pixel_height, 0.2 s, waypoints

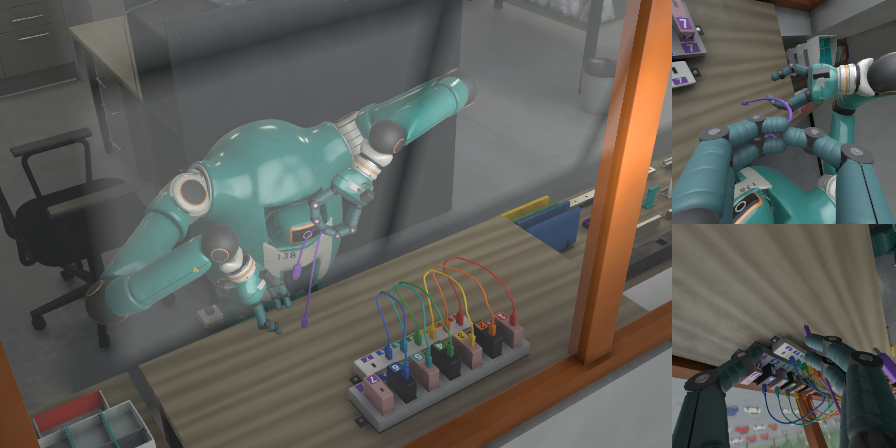R -158 1051 1242, 40 90 15, 12 -22 97, 46, tips 0 -32 146, 12 31 146, -12 31 147. L -64 901 1323, -59 71 -38, -74 -67 -10, 0, tips 0 7 129, 12 -4 130, -12 -4 130. Base. Camera 1233, -2 55 83, 100 4 0

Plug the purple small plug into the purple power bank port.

R279314182500500500499t500500500i500499500m500500500 L322231333500501500501t500489492i500509494m500509494
